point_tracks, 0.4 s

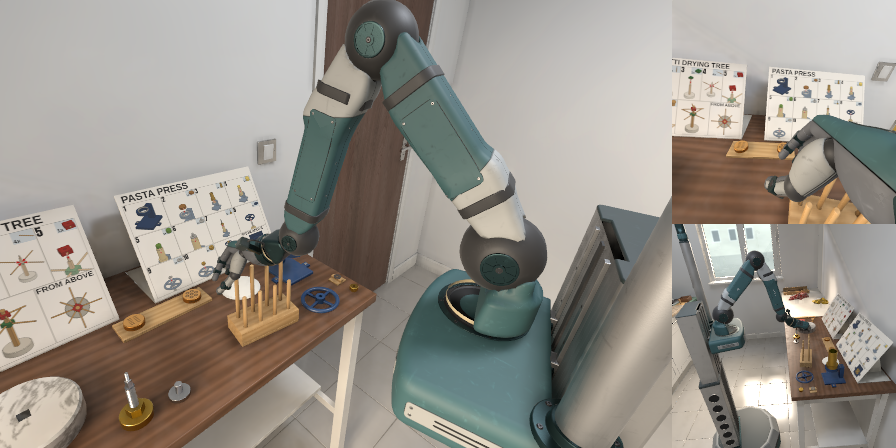R -255 126 784, -60 79 13, -46 -47 75, 17, tips 15 24 124, 15 70 126, 6 43 74. Base. Camera 1528, 8 -89 -45
0: (249.1, 237.6, 0.768)
1: (219.9, 286.2, 0.770)
2: (216.2, 275.9, 0.798)
3: (0.015, 0.024, 0.124)
4: (0.015, 0.070, 0.126)
5: (0.006, 0.043, 0.074)
base: (0.000, 0.000, 0.000)

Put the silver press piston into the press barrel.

0: (240.6, 287.0, 0.744)
1: (204.6, 336.9, 0.730)
2: (200.4, 324.9, 0.758)
3: (0.015, 0.025, 0.124)
4: (0.015, 0.070, 0.125)
5: (0.006, 0.044, 0.074)
